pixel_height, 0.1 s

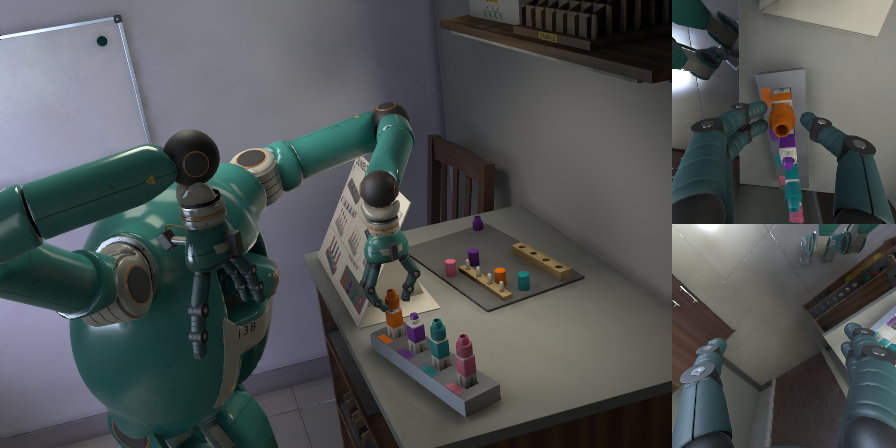R -223 487 920, 0 100 0, 38 0 93, 126, tips 0 -75 146, 12 74 147, -12 74 147. L 12 714 1343, 0 100 0, 94 0 34, 36, tips 0 27 146, 12 -26 146, -12 -26 147. Base. Camera 832, -5 37 93, 99 14 0

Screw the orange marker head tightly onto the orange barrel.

R227317346500500500500 L392297119500446500500t500500500i500500500m500501500 B500500500
